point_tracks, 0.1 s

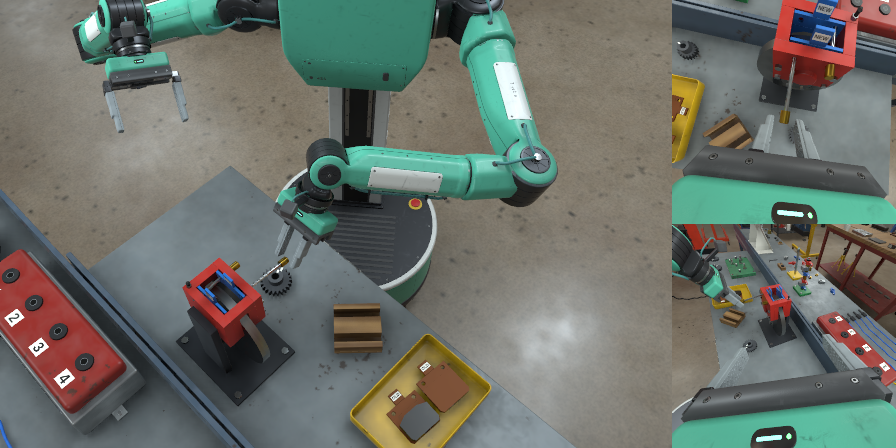R -346 -196 1169, 27 96 -2, -87 24 -43, 110. L -90 60 1180, -36 79 49, -73 -57 38, 30. Base. Camera 1228, 0 -56 -83
0: (134.5, 58.2, 1.171)
1: (185.1, 113.5, 1.196)
2: (116.2, 125.1, 1.141)
10: (309.0, 203.6, 1.120)
11: (278.5, 246.9, 1.189)
12: (296.9, 262.3, 1.170)
base: (0.000, 0.000, 0.000)

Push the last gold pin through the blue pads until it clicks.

10: (308.8, 204.4, 1.121)
11: (283.7, 252.1, 1.184)
12: (291.1, 258.3, 1.177)
